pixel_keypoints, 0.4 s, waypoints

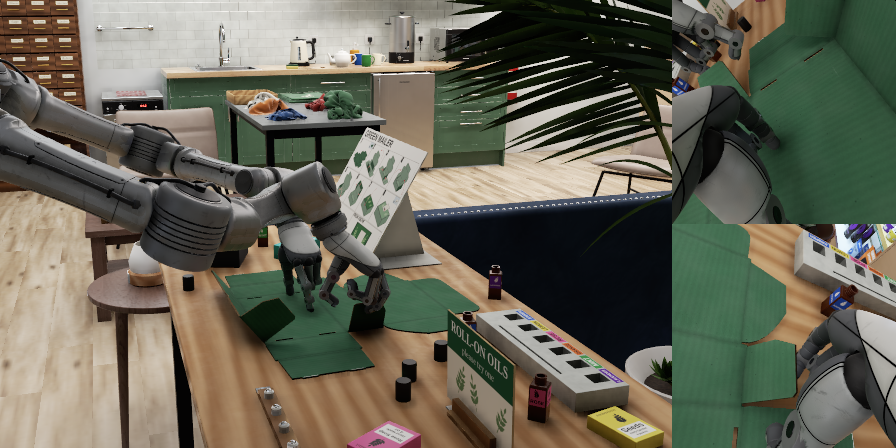R 26 150 1434, -19 94 28, 98 21 -6, 28, tips 15 20 122, 16 82 124, 6 47 80, -11 44 71. L -76 147 1603, 2 97 26, -45 -22 86, 59, tips 10 2 134, 12 -100 135, 7 -48 74, -11 -45 65. Base. Camera 571, -1 -97 -26

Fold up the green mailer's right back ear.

R521524515498616506520620514t500500500i500499500m500500500r500500499 L458537504451614502467631505t501496500i504501501m500501503r500501503 B500500500
